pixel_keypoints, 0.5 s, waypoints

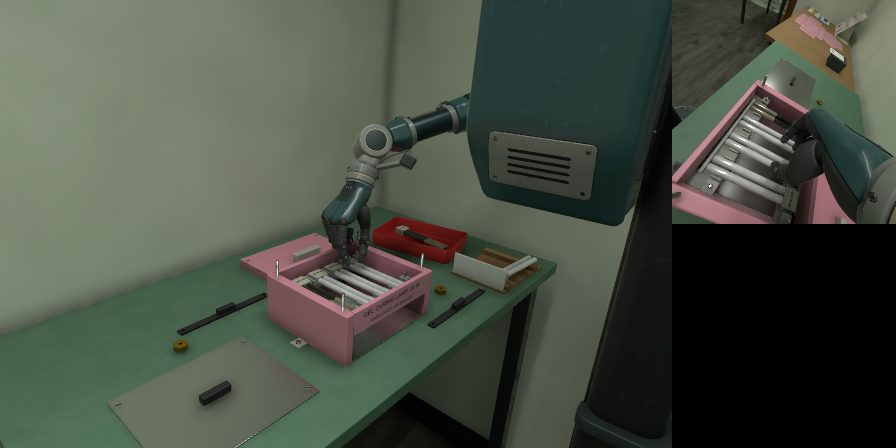R 36 60 936, 13 95 30, -69 30 -65, 19, tips 15 23 125, 15 71 126, 6 44 73, -10 40 63, -22 39 58. Camera 1322, 3 -93 -36

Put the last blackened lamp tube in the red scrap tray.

R507465427501550444488556445t500500500i500499500m500500501r500500503l500500501
